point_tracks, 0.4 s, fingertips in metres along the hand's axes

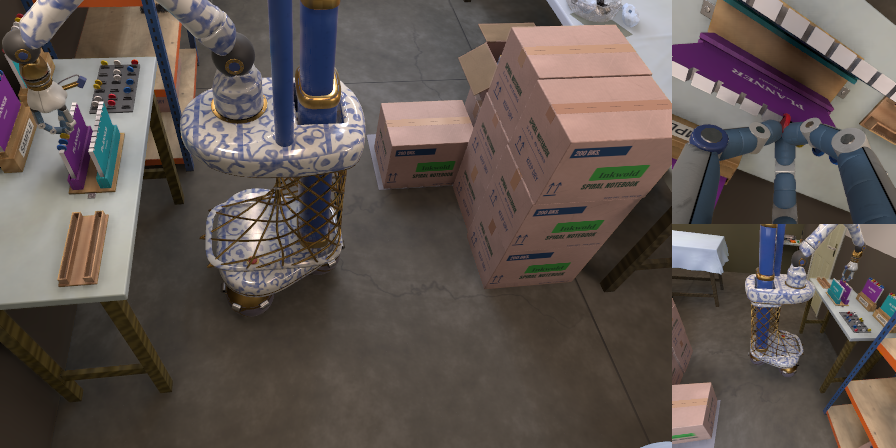R -722 -251 1367, -6 59 81, 12 81 -58, 0, tips 0 -10 142, 5 4 141, -5 4 142. Base. Camera 1915, 6 -59 -80
0: (43.9, 92.0, 1.270)
1: (62.7, 125.3, 1.373)
2: (61.4, 130.6, 1.361)
3 thumb: (0.000, -0.010, 0.142)
4 index: (0.005, 0.004, 0.141)
5 middle: (-0.005, 0.004, 0.142)
base: (0.000, 0.000, 0.000)

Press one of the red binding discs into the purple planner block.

0: (46.1, 96.4, 1.281)
1: (65.7, 125.5, 1.392)
2: (62.6, 137.9, 1.365)
3 thumb: (0.000, 0.012, 0.127)
4 index: (-0.022, -0.012, 0.115)
5 middle: (0.022, -0.013, 0.115)
